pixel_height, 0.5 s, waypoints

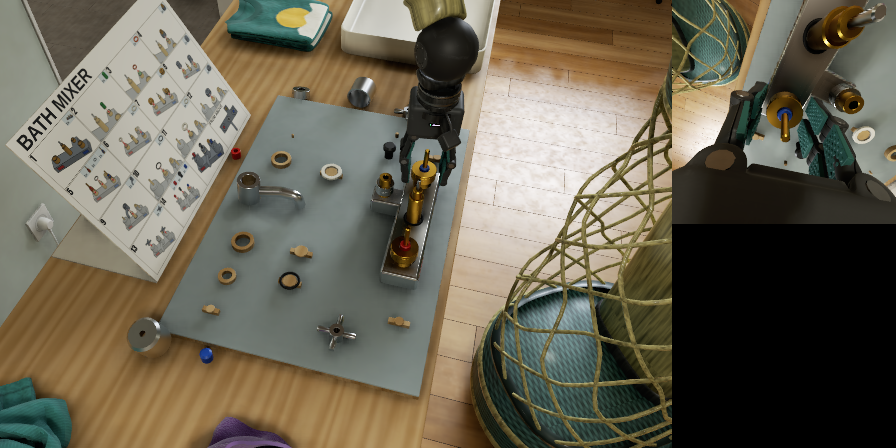R 154 712 702, 0 100 0, -99 0 11, 50. Camera 797, 0 78 63, 100 0 0

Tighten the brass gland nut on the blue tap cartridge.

R424166085500380499500
